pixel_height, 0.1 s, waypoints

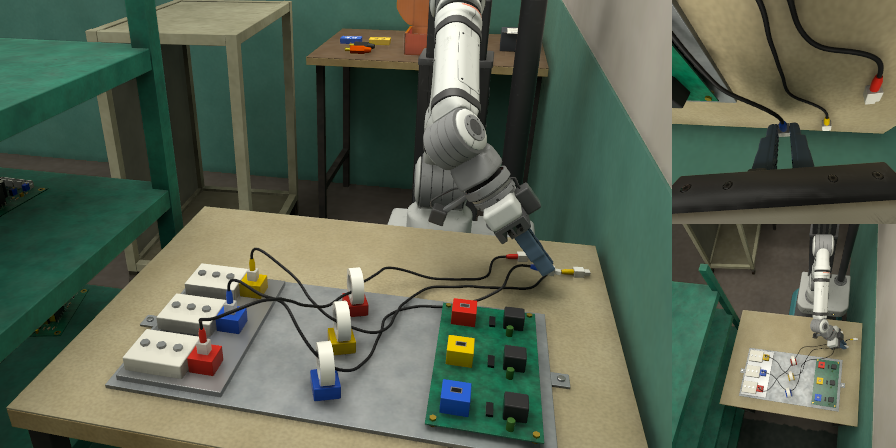R 300 469 799, 60 76 -24, 22 13 97, 13. Base. Camera 519, 0 45 89, 100 0 0

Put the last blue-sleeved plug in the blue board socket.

R533253055495493507487 B500500500
